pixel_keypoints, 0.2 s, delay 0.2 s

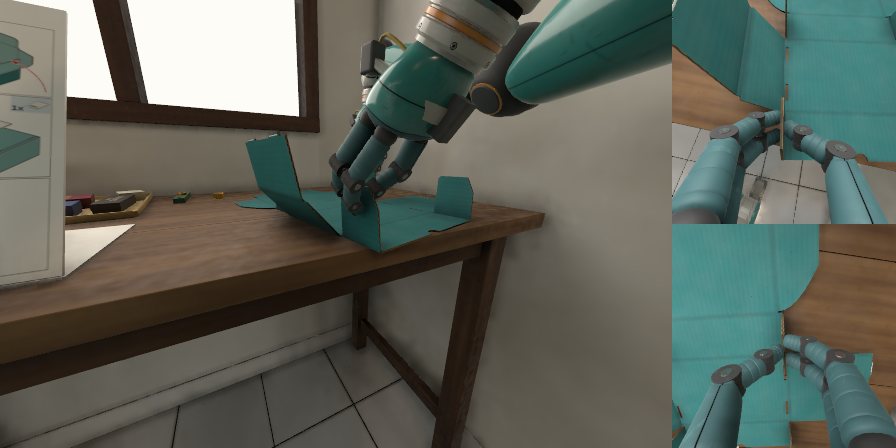R 78 -136 568, -7 93 37, 80 -17 57, 0, tips 0 -7 145, 12 7 146, -12 7 146. L 28 -32 266, -36 62 69, 81 -16 56, 0, tips 0 6 144, 12 -9 145, -12 -8 146. Base. Head -18 16. Camera 103, 0 -96 -28

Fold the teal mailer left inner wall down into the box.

R545343459529421489534421490t500519489i500486493m500484492 L564297587528460524512463516t500483491i500512494m500516492 B500500500
